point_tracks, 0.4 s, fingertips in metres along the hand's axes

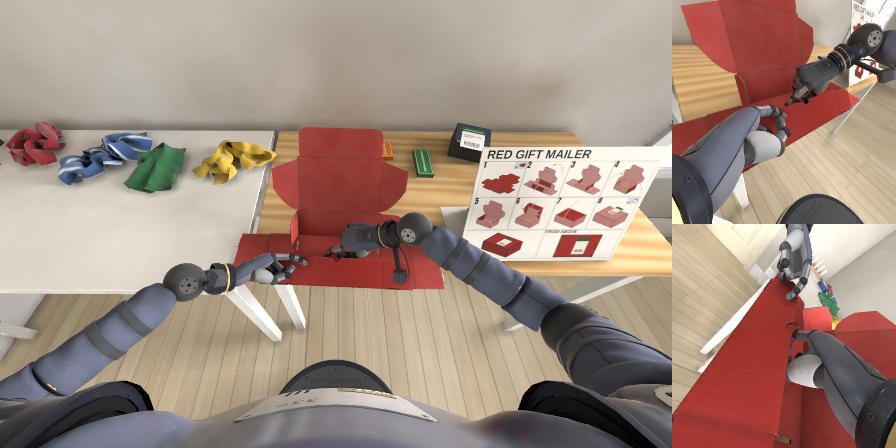R 38 82 709, -13 39 91, -98 -17 -7, 0, tips 33 77 95, 29 110 121, 5 40 64, -10 37 59, -22 37 54. L -113 147 618, 68 61 42, -36 77 -53, 0, tips 33 -78 95, 31 -108 121, 5 -40 64, -10 -38 58, -22 -37 54. Base. Head 0 55. Camera 1431, 0 -58 -82
0: (357.7, 238.1, 0.599)
1: (352.1, 253.0, 0.710)
2: (345.1, 251.8, 0.708)
3 thumb: (0.033, 0.077, 0.095)
4 index: (0.029, 0.110, 0.121)
5 middle: (0.005, 0.040, 0.064)
6 ring: (-0.010, 0.037, 0.059)
7 little: (-0.022, 0.037, 0.054)
10: (248.2, 256.4, 0.568)
11: (286.8, 287.2, 0.613)
12: (290.5, 279.9, 0.623)
13 thumb: (0.033, -0.078, 0.095)
14 index: (0.031, -0.108, 0.121)
15 middle: (0.005, -0.040, 0.064)
16 ring: (-0.010, -0.038, 0.058)
17 little: (-0.022, -0.037, 0.054)
base: (0.000, 0.000, 0.000)
head: (0.000, 0.959)

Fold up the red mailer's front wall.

0: (356.1, 241.6, 0.607)
1: (352.9, 256.1, 0.717)
2: (345.9, 255.3, 0.717)
4 index: (0.034, 0.096, 0.125)
7 little: (-0.022, 0.038, 0.055)
10: (249.3, 254.4, 0.572)
11: (286.6, 285.8, 0.618)
12: (290.4, 278.5, 0.629)
14 index: (0.028, -0.115, 0.119)
16 ring: (-0.010, -0.037, 0.059)
17 little: (-0.022, -0.037, 0.055)
head: (-0.001, 0.959)
